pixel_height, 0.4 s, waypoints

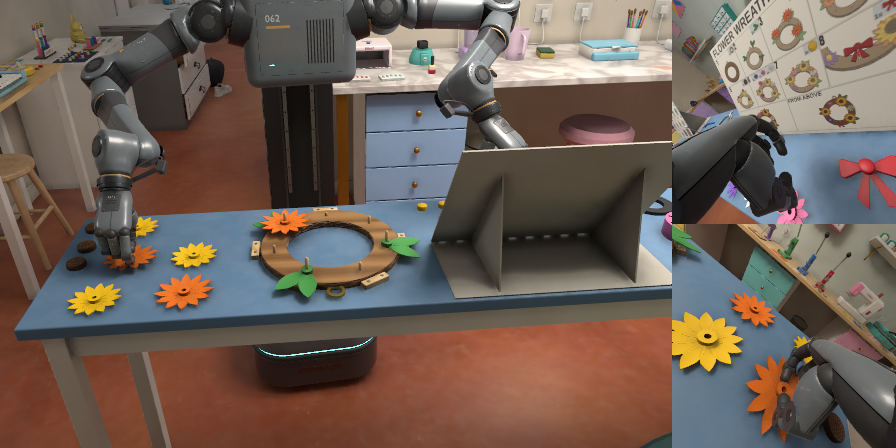R -425 595 921, 0 100 -1, 8 -1 -100, 7, tips 17 30 107, 25 61 109, 6 44 67, -13 41 60. L 344 517 1084, 0 100 0, -70 0 71, 12, tips 17 -26 107, 26 -66 109, 6 -43 75, -13 -41 67. Base. Camera 603, -1 49 87, 100 2 0

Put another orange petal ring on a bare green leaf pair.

R150244045500496500493t501505499i500495498m500500499r500501498 L498180087500500500501t500500499i500500500m500500499r500500500 B500500500
